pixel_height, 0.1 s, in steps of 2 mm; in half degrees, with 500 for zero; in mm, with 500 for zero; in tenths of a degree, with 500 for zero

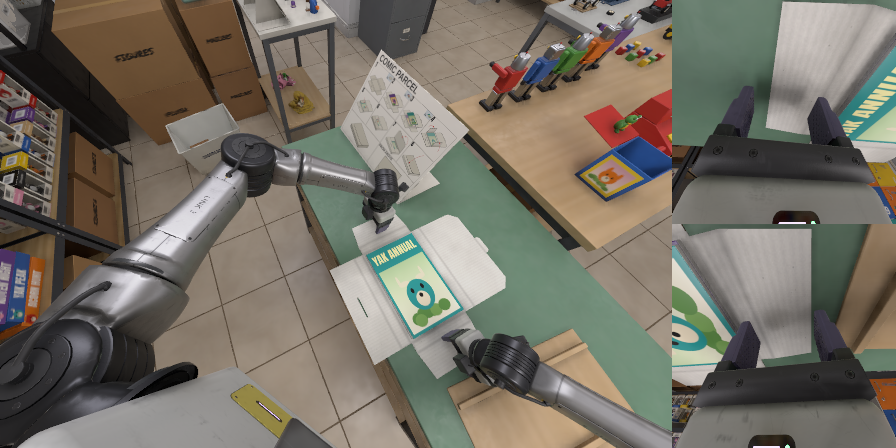R 315 655 -46, -2 100 3, 45 4 -89, 68. L 128 654 329, 2 100 -3, 44 -4 -90, 68. Base. Camera 1528, 0 90 43, 100 0 0

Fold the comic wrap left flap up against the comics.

R458351434500498500500 L375220434500503501500 B500500500
